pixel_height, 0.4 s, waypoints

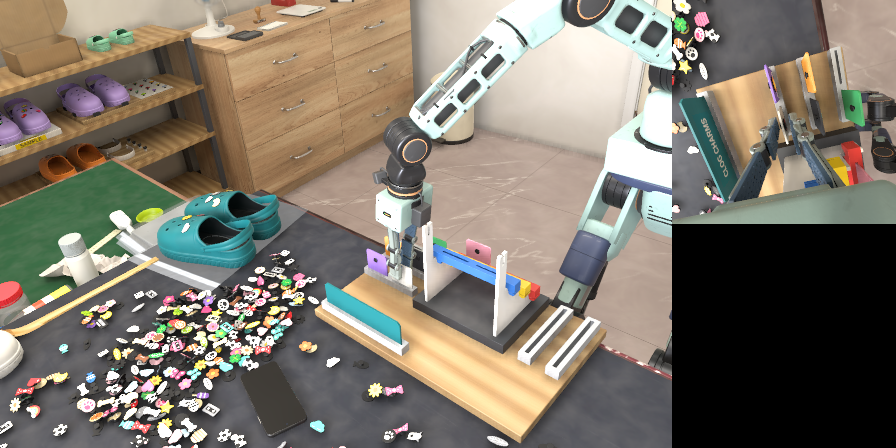R 51 693 903, -8 99 8, 71 0 70, 20. Base. Camera 771, -6 54 84, 99 11 0

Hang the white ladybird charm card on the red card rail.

R400264079500500501480 B500500500
